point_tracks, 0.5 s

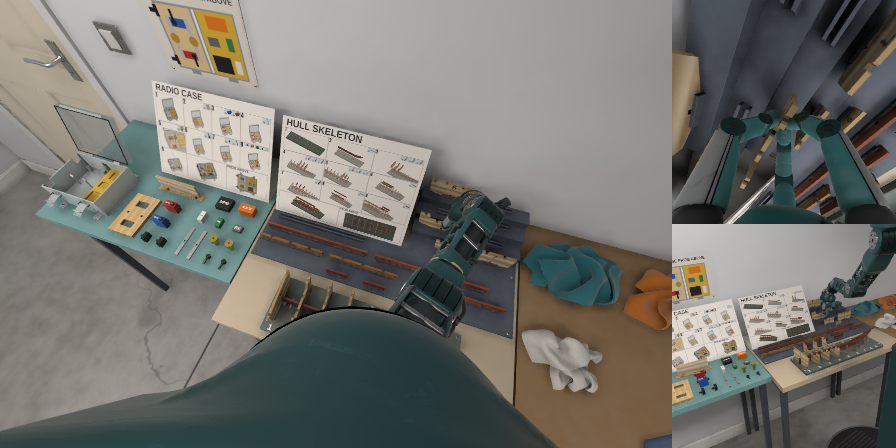R 347 11 897, 5 40 92, -34 87 -36, 2, tips 0 -14 153, 6 3 150, -7 4 151. Base. Camera 1642, 0 -53 -85
0: (469.4, 208.5, 0.787)
1: (455.8, 223.4, 0.901)
2: (454.3, 230.1, 0.893)
3: (0.000, -0.014, 0.153)
4: (0.006, 0.003, 0.150)
5: (-0.007, 0.004, 0.151)
base: (0.000, 0.000, 0.000)

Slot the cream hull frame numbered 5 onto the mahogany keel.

0: (470.8, 206.4, 0.780)
1: (456.9, 221.4, 0.894)
2: (455.3, 228.5, 0.886)
3: (0.000, 0.007, 0.142)
4: (-0.010, -0.006, 0.139)
5: (0.009, -0.007, 0.140)
